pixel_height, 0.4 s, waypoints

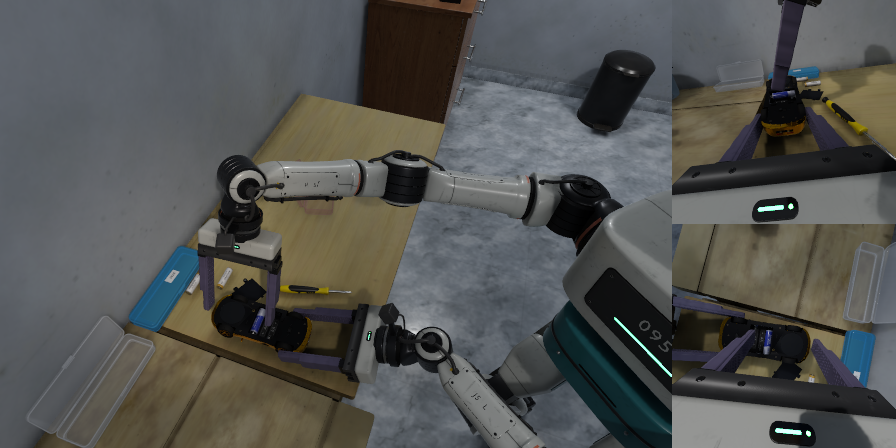R -171 699 403, -12 94 -32, -97 -3 25, 106. L -74 751 379, -94 26 24, 24 0 97, 78. Camera 778, 1 75 66, 100 -1 0

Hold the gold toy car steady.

R238308078 L296334028500500500490
